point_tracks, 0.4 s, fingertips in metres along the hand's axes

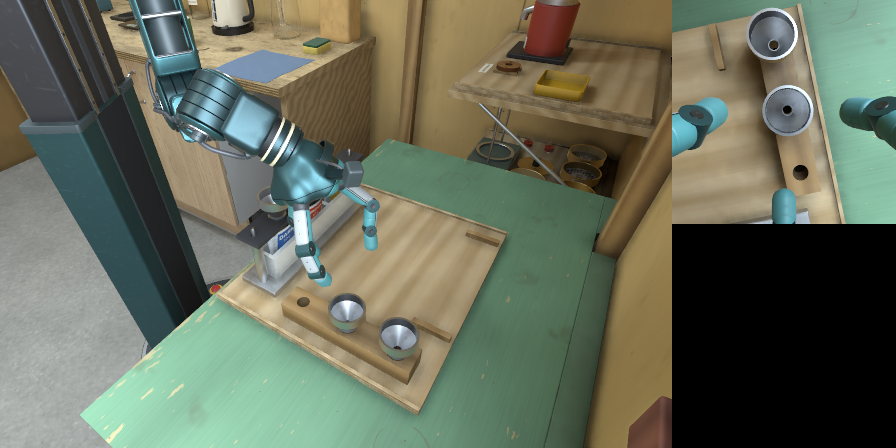R -1 42 545, 31 87 37, -93 36 -7, 83, tips 0 -50 152, 43 25 153, -43 25 152. Base. Camera 560, -3 -76 -64
0: (304.2, 172.7, 0.501)
1: (369.1, 239.7, 0.549)
2: (298.8, 267.4, 0.542)
3 thumb: (0.000, -0.050, 0.152)
4 index: (0.043, 0.025, 0.153)
5 middle: (-0.043, 0.025, 0.152)
base: (0.000, 0.000, 0.000)

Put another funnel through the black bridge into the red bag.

0: (315.1, 210.2, 0.519)
1: (377.4, 272.5, 0.565)
2: (308.9, 299.5, 0.559)
4 index: (0.043, 0.024, 0.153)
5 middle: (-0.044, 0.025, 0.152)
